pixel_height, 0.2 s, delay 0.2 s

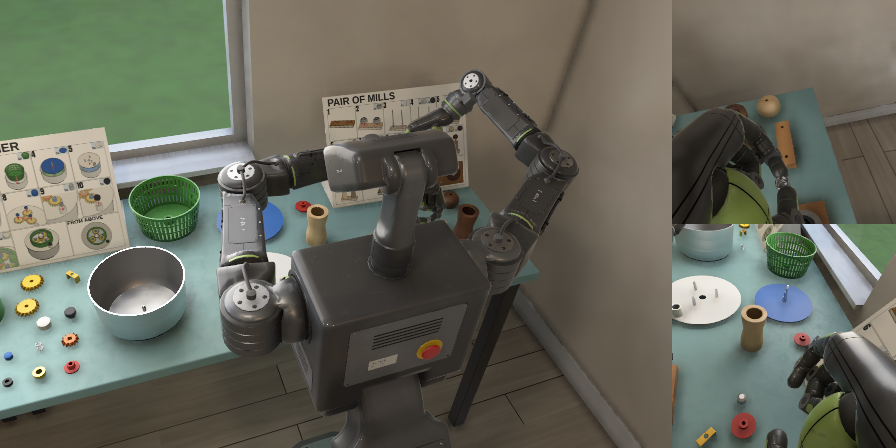R 259 860 1189, -7 90 -42, -98 0 18, 24, tips 16 20 106, 17 74 108, 6 44 74, -10 40 66, -22 39 60. L 268 899 1003, 21 90 -37, -86 -1 -51, 2, tips 19 -34 106, 19 -57 108, 6 -45 63, -10 -43 56, -22 -42 51. Base. Camera 1079, 4 67 74, 100 -6 0

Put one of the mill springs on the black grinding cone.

R417160218500500500501t500500500i500500500m500500500l500500500 L427226170500500500498t501495498i501506497m500501501r500500500l501501501 B500500500
